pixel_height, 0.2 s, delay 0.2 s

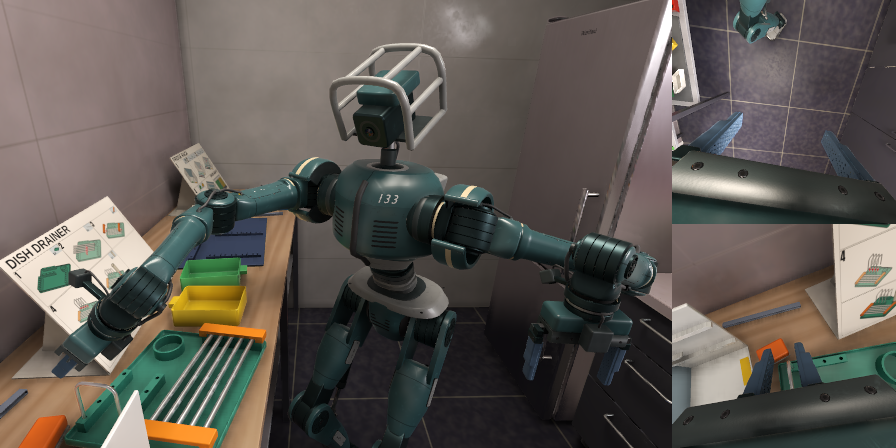R -431 450 504, -70 71 8, 12 0 99, 30. L 389 432 484, 0 100 0, 100 0 -6, 110. Base. Camera 604, 1 35 93, 100 -3 0

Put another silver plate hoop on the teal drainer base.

R084333166500498500500 L566372172 B500500500
